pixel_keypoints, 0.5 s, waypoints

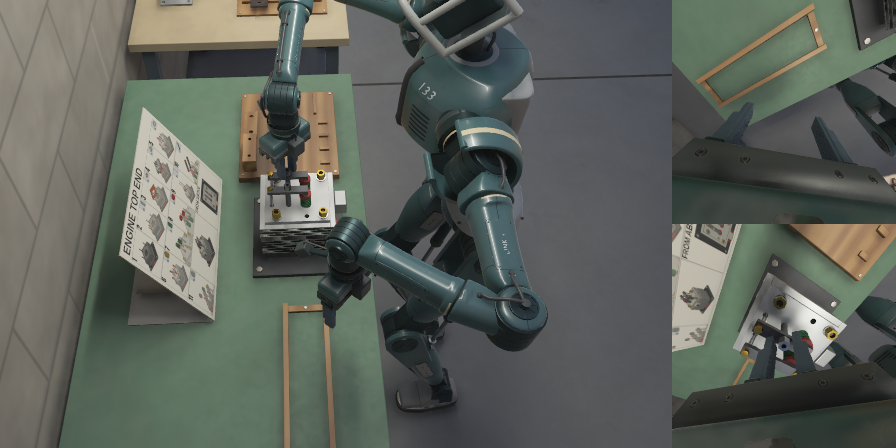R -110 -121 1605, -1 62 78, 68 -57 46, 23. L 17 154 1369, -1 61 79, 61 -62 49, 82. Base. Camera 1382, 1 -62 -79

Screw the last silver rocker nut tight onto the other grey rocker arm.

R448360499453428498447408501 L509566500
